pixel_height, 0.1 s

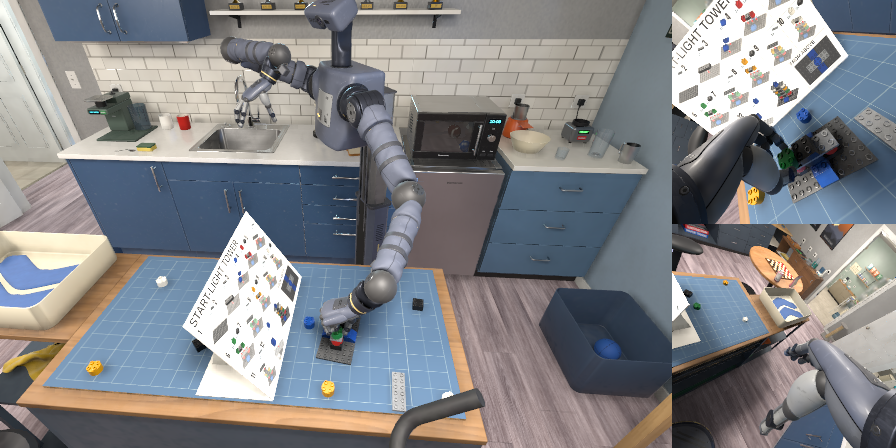R -272 372 1149, 0 100 0, -91 0 -41, 96, tips 15 -12 123, 21 106 124, 4 106 125, -13 107 122, -28 104 102. L -3 737 566, 0 100 0, 98 0 -22, 15, tips 15 -25 124, 15 -67 125, 7 -45 63, -10 -43 56, -22 -42 51. Base. Camera 819, 0 57 82, 100 1 0

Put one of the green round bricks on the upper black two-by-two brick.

R257120447 L336329078500500500503t500502500i500497500m500500500r500500500l501501501 B500500500
